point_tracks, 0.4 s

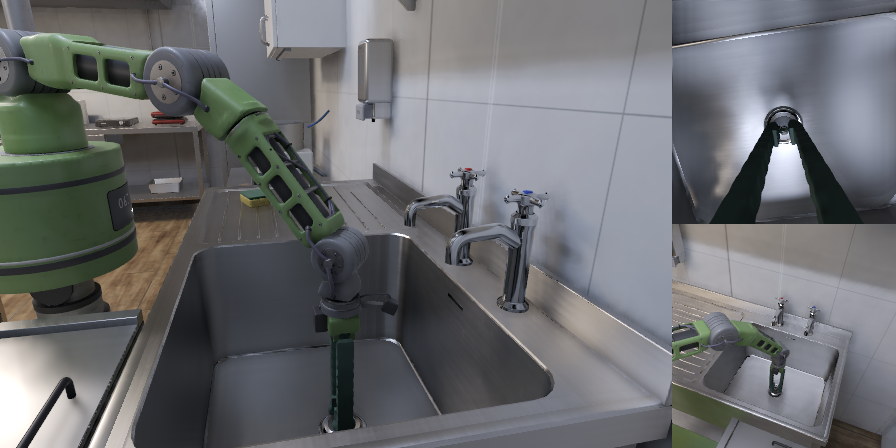R 10 351 782, 1 95 32, 19 31 -93, 18. Camera 1237, -1 -95 -31
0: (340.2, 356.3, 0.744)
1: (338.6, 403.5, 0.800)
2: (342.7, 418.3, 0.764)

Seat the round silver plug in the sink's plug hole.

0: (340.1, 361.2, 0.748)
1: (339.8, 411.3, 0.795)
2: (341.9, 419.3, 0.776)
